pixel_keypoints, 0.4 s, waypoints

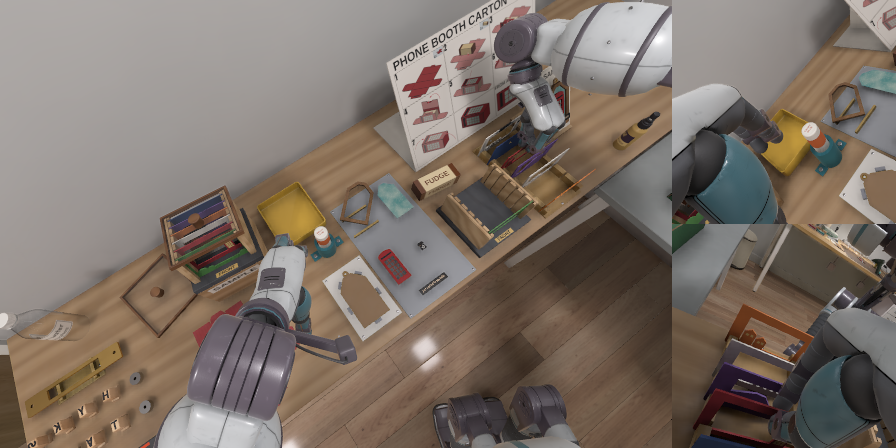R 486 -203 799, 16 47 87, 35 79 -49, 0, tips 22 47 153, 25 68 155, 8 54 93. L -62 115 558, 10 38 92, 13 91 -39, 119, tips 21 14 152, 30 -130 154, 6 -130 154. Base. Camera 790, -10 -38 -92

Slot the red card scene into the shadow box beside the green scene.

R719311451693365460698373460t501509497i501490496m500499496 B500500500
